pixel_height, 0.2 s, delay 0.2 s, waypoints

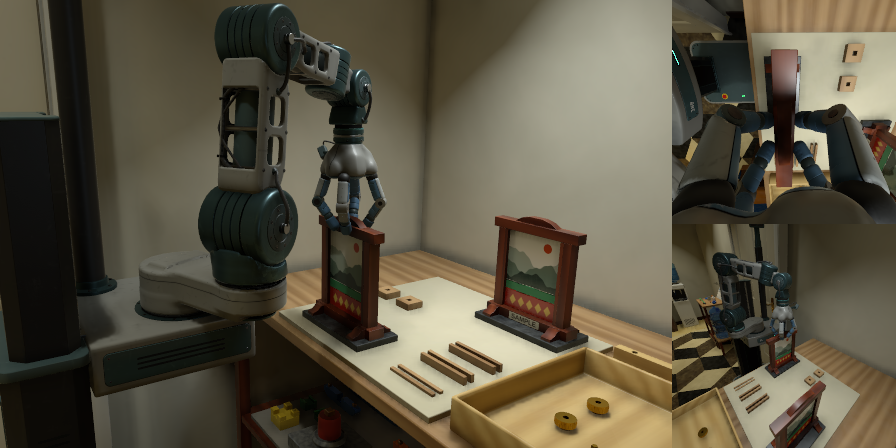R 29 246 1082, 2 100 -1, 97 -3 -22, 40, tips 0 -29 156, 30 0 157, 0 30 157, -30 0 157. Camera 482, 0 22 97, 100 -1 0

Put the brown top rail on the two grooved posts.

R348210261500500501523t500487501i512500500m500511500r488500500
